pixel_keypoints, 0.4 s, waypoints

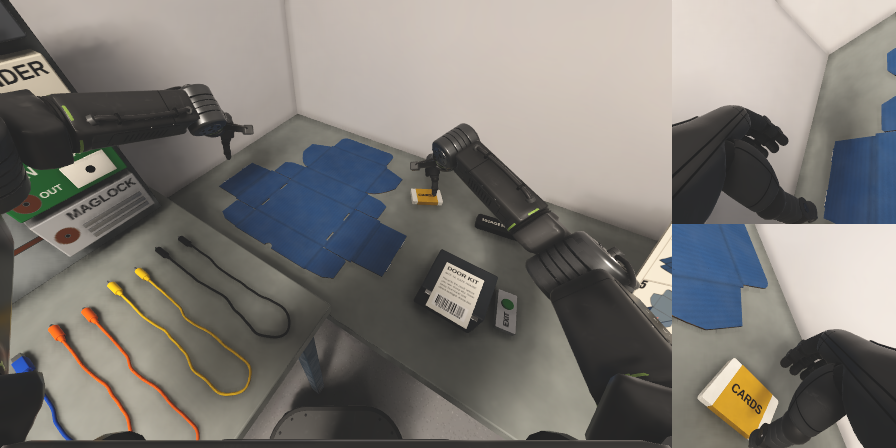R 267 -117 721, 17 64 74, 7 -76 64, 67, tips 13 0 105, 18 79 106, 3 79 105, -11 80 103, -23 80 90. L -275 -205 665, -17 48 86, 14 88 -46, 61, tips 13 -3 105, 18 -76 106, 3 -77 105, -10 -77 102, -24 -79 90. Base. Head 0 50. Camera 543, 0 -64 -77

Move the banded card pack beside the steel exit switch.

R593404559591468559587440547t500508501i500496500m500497500r500498500l500500500 L382319500392400497394361502t500500500m500500500r500500500 B500500500
